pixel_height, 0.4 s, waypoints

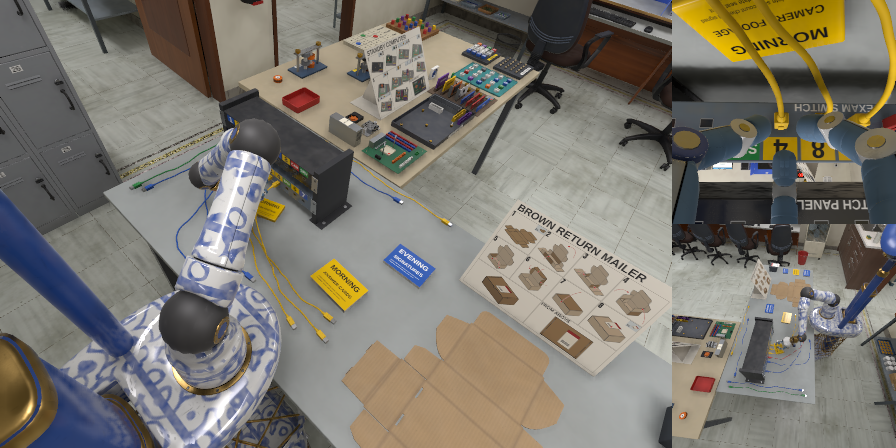R -174 841 845, 49 67 56, -44 -37 82, 22, tips 0 -19 146, 16 9 147, -16 10 146. Base. Camera 944, 6 77 64, 100 -8 0

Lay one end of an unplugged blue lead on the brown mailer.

R259187150499485501501t500501500i501500500m499500500
